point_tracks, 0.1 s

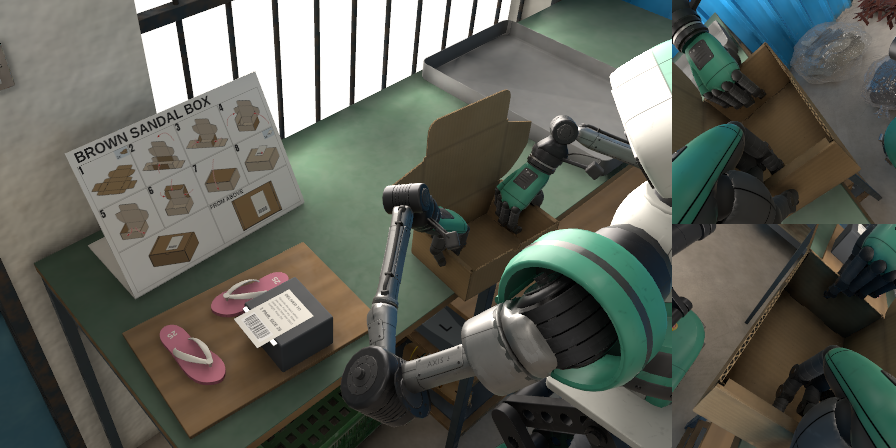R 376 7 1480, 5 70 71, -82 43 -37, 26, tips 15 6 125, 21 50 118, 6 43 76, -11 40 67, -22 39 60. L 208 69 1368, -2 73 69, -82 38 -43, 0, tips 16 -42 122, 17 -60 123, 7 -45 63, -10 -43 56, -22 -41 51. Base. Camera 1867, 1 -73 -69
0: (524.3, 183.5, 1.395)
1: (524.4, 221.6, 1.489)
2: (508.3, 231.3, 1.472)
3: (0.015, 0.006, 0.125)
4: (0.021, 0.050, 0.118)
5: (0.006, 0.043, 0.076)
6: (-0.011, 0.040, 0.067)
7: (-0.022, 0.039, 0.060)
10: (452.1, 212.7, 1.285)
11: (439.5, 260.9, 1.364)
12: (447.5, 256.7, 1.372)
13: (0.016, -0.042, 0.122)
14: (0.017, -0.060, 0.123)
15: (0.007, -0.045, 0.063)
16: (-0.010, -0.043, 0.056)
17: (-0.022, -0.041, 0.051)
base: (0.000, 0.000, 0.000)

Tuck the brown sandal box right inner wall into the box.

0: (524.9, 182.0, 1.396)
1: (522.6, 221.5, 1.487)
2: (511.8, 228.0, 1.476)
3: (0.016, 0.008, 0.124)
4: (0.020, 0.040, 0.112)
7: (-0.021, 0.039, 0.060)
10: (450.9, 215.8, 1.291)
11: (438.3, 263.9, 1.369)
12: (446.2, 259.8, 1.377)
13: (0.019, -0.068, 0.109)
14: (0.021, -0.033, 0.110)
15: (0.006, -0.045, 0.063)
16: (-0.010, -0.042, 0.056)
17: (-0.021, -0.041, 0.051)
